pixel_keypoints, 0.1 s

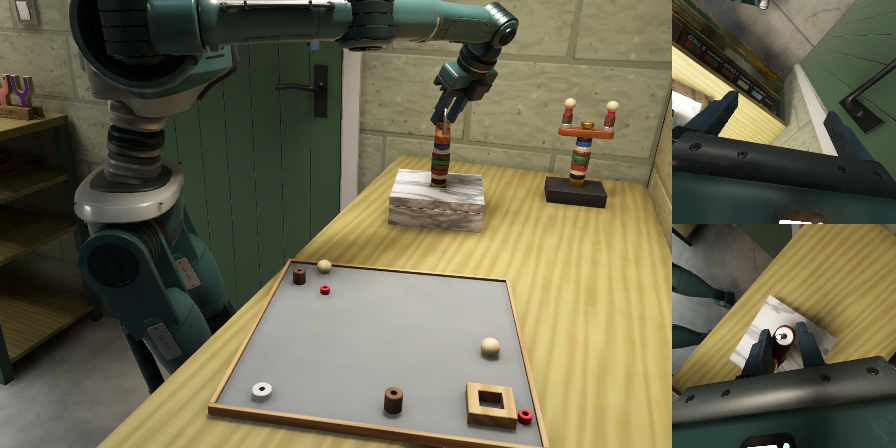R 220 -217 1112, -28 63 73, 83 -21 51, 32. L -57 -437 1330, -1 92 40, -12 -40 91, 110. Base. Camera 436, 1 -92 -40

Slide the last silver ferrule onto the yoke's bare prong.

R636262496598338497617334497 L476151500 B500500500
